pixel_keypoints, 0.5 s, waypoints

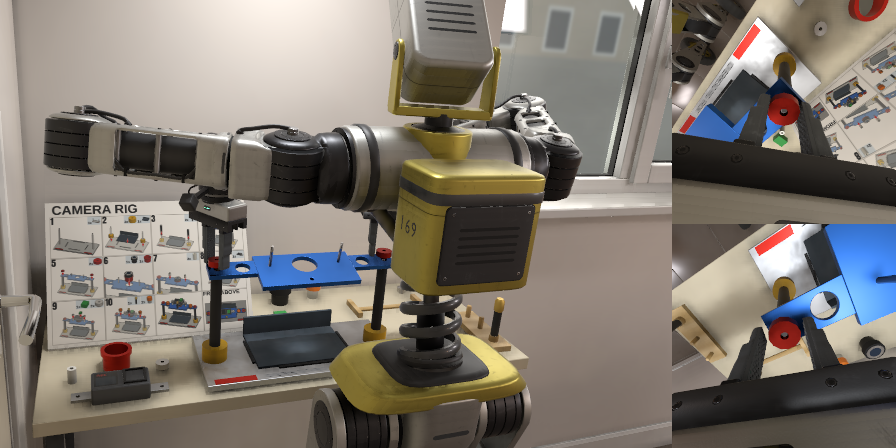R 102 55 1312, -9 95 30, -99 -5 -12, 42. L -226 68 1187, -7 95 31, -77 -25 59, 32. Base. Camera 668, 8 -95 -30

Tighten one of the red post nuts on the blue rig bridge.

R553456500557540495536536506 L382462500375547501387558499 B500500500
